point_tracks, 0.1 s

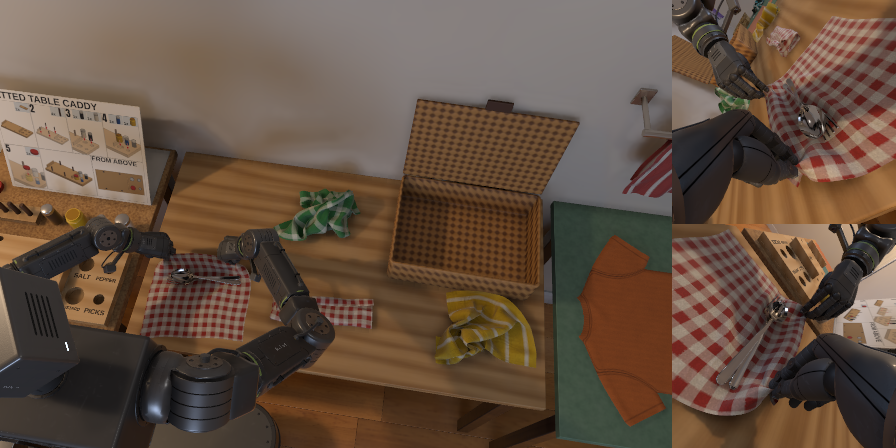R -272 98 1492, 2 30 95, -99 -12 6, 0, tips 11 38 105, 19 41 105, 4 44 107, -10 38 102, -23 40 92. L -458 88 1495, 2 30 95, -100 0 2, 0, tips 12 -34 105, 18 -43 106, 4 -43 106, -11 -39 103, -23 -40 92. Base. Camera 1420, 1 -45 -89
0: (224.1, 247.9, 1.378)
1: (237.2, 260.0, 1.492)
2: (229.9, 259.1, 1.493)
3: (0.011, 0.038, 0.105)
4: (0.019, 0.041, 0.105)
5: (0.004, 0.044, 0.107)
6: (-0.010, 0.038, 0.102)
7: (-0.023, 0.040, 0.092)
10: (149.2, 243.7, 1.381)
11: (160.7, 255.6, 1.496)
12: (168.1, 255.6, 1.495)
13: (0.012, -0.034, 0.105)
14: (0.018, -0.043, 0.106)
15: (0.004, -0.043, 0.106)
16: (-0.011, -0.039, 0.103)
17: (-0.023, -0.040, 0.092)
base: (0.000, 0.000, 0.000)

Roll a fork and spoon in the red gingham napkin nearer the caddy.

0: (224.0, 248.3, 1.376)
1: (237.1, 260.1, 1.490)
2: (229.8, 259.2, 1.491)
3: (0.017, 0.070, 0.088)
4: (0.015, 0.023, 0.096)
5: (0.004, 0.032, 0.100)
6: (-0.010, 0.039, 0.102)
10: (149.0, 244.4, 1.380)
11: (160.6, 255.9, 1.495)
12: (168.0, 255.9, 1.494)
13: (0.017, -0.066, 0.088)
14: (0.016, -0.024, 0.097)
15: (0.004, -0.032, 0.100)
16: (-0.011, -0.039, 0.102)
